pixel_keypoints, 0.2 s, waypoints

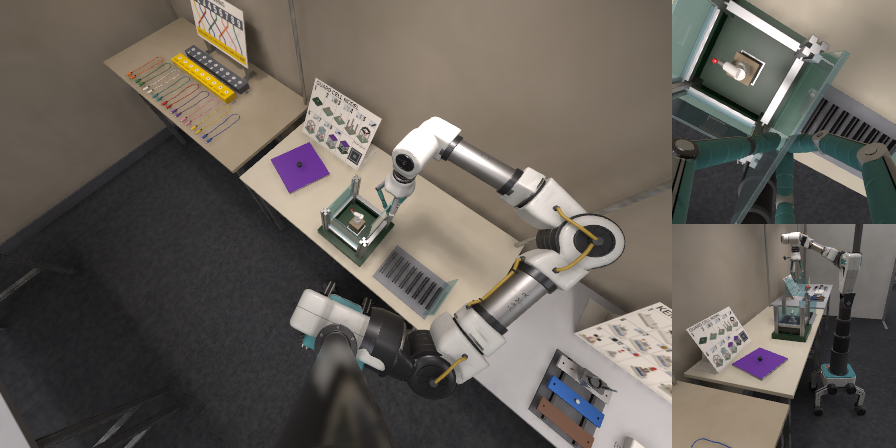R 177 -53 813, 0 37 93, 76 60 -24, 1, tips 0 -9 199, 4 4 199, -5 4 198. Base. Head 24 69. Camera 1992, 0 -36 -93

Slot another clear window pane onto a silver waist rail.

R558453518547474517554482515t500514495i486489492m515491493 B500500500
